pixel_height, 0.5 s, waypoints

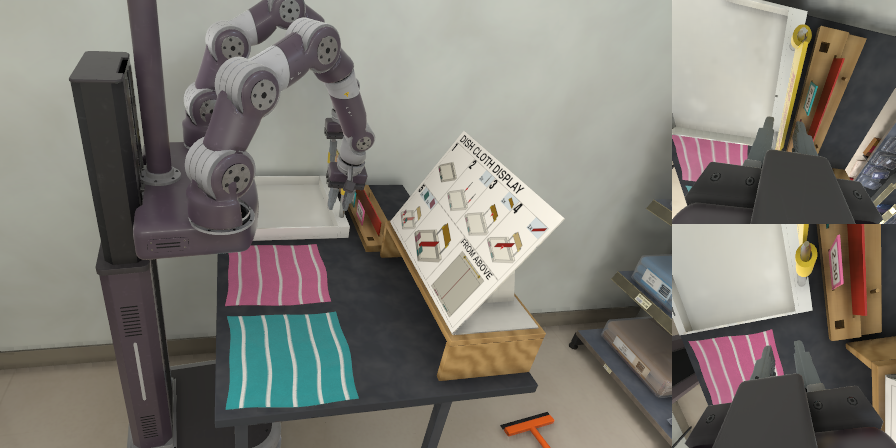R 65 623 1132, -13 97 20, 98 9 19, 30. L 64 586 1349, 1 100 0, 98 -1 20, 30. Base. Camera 767, 5 52 85, 100 -9 0

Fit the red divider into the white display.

R339205143 L340150208500500500501 B500500500
